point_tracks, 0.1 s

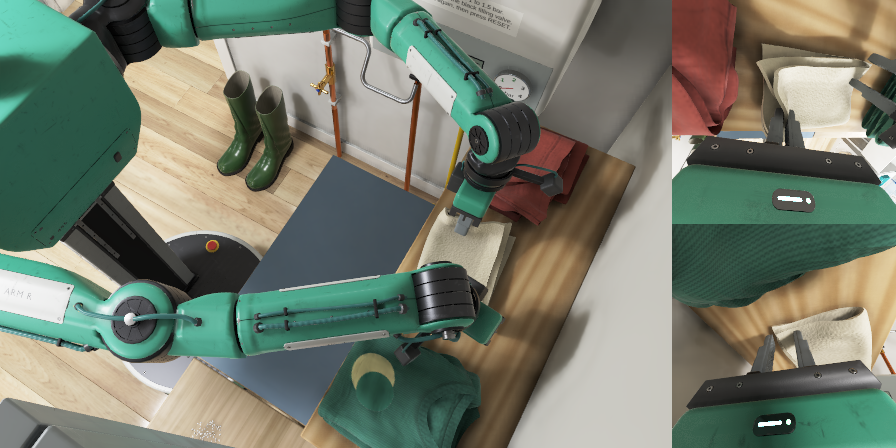R 211 142 891, 39 25 89, -74 -49 46, 29. L 207 1 934, -7 59 81, -48 69 -54, 5. Base. Camera 2142, -6 -40 -91
0: (455.5, 305.6, 0.785)
1: (484.8, 323.7, 0.880)
2: (458.1, 306.0, 0.902)
10: (483.8, 175.3, 0.837)
11: (460.2, 229.0, 0.927)
12: (465.7, 218.5, 0.941)
base: (0.000, 0.000, 0.000)

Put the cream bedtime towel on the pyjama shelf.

0: (448.8, 313.6, 0.783)
1: (479.3, 331.3, 0.878)
2: (452.8, 312.9, 0.901)
10: (480.8, 182.5, 0.833)
11: (457.4, 234.6, 0.924)
12: (462.1, 226.1, 0.935)
base: (0.002, 0.001, 0.010)
